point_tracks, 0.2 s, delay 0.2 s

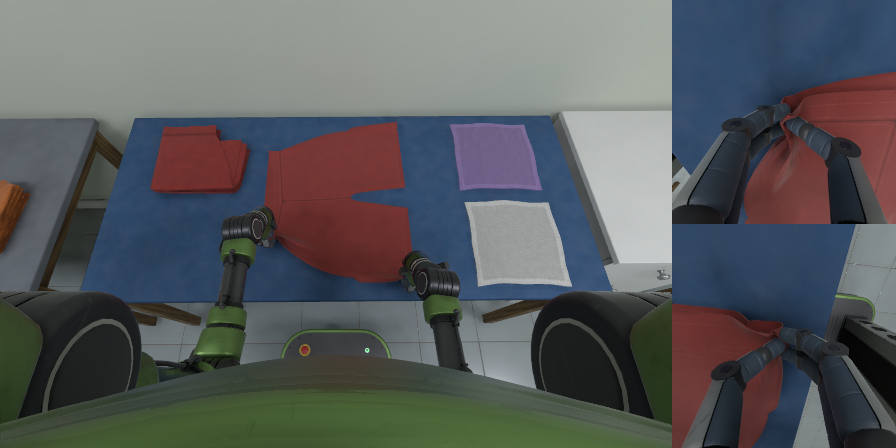R 211 164 941, 0 41 91, 19 90 -40, 0, tips 0 -7 144, 12 3 146, -12 2 146. L -207 44 994, 0 41 91, 22 -89 40, 0, tips 0 10 144, 12 -2 146, -12 -3 146. Base. Head 0 66. Camera 1735, 0 -40 -91
0: (416.1, 267.1, 0.832)
1: (405.7, 275.2, 0.945)
2: (407.6, 281.8, 0.937)
3: (0.000, -0.007, 0.144)
4: (0.012, 0.003, 0.146)
5: (-0.012, 0.002, 0.146)
10: (260.2, 221.3, 0.884)
11: (269.4, 234.3, 0.997)
12: (267.4, 240.1, 0.990)
13: (0.000, 0.010, 0.144)
14: (0.012, -0.002, 0.146)
15: (-0.012, -0.003, 0.146)
base: (0.000, 0.000, 0.000)
head: (0.001, 1.153)

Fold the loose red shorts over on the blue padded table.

0: (418.6, 268.8, 0.809)
1: (407.7, 277.2, 0.922)
2: (409.7, 283.9, 0.914)
3: (0.000, 0.019, 0.128)
4: (0.012, -0.019, 0.133)
5: (-0.012, -0.017, 0.134)
10: (258.7, 223.3, 0.866)
11: (268.2, 236.3, 0.980)
12: (266.2, 242.2, 0.972)
13: (0.000, -0.015, 0.128)
14: (0.012, 0.021, 0.133)
15: (-0.012, 0.019, 0.134)
head: (-0.001, 1.154)
